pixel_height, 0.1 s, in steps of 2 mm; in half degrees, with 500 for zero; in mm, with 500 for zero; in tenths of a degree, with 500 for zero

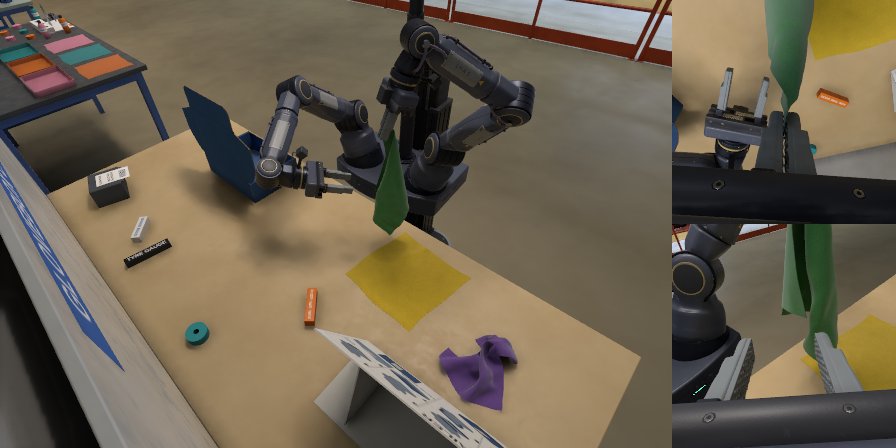R -10 674 849, 96 26 7, 7 0 -100, 51. L 86 504 820, -32 94 -13, 30 -4 -95, 2. Base. Camera 1675, -4 70 71, 100 6 0

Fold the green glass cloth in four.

R347182501500498500500 L383133585499503499498 B500500500
